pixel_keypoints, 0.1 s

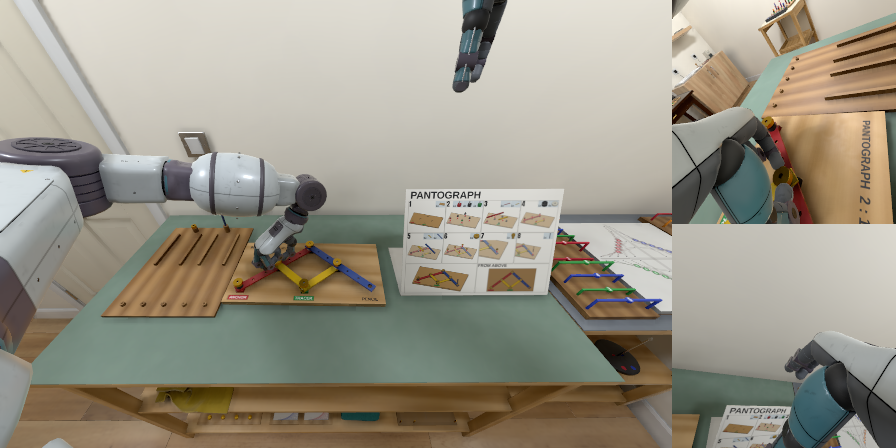R 208 -243 361, 0 78 63, 45 -56 69, 119, tips 21 -14 152, 30 130 154, 6 130 155. L -176 122 683, 0 76 65, 78 -41 48, 10, tips 25 -36 133, 26 -79 135, 9 -56 79. Base. Camera 569, 0 -77 -63

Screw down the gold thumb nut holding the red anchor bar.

R661122502625283502629269502t500500500i500500500m500500500 L434515499447551506437563494t500501500i500499500m500501500 B500500500
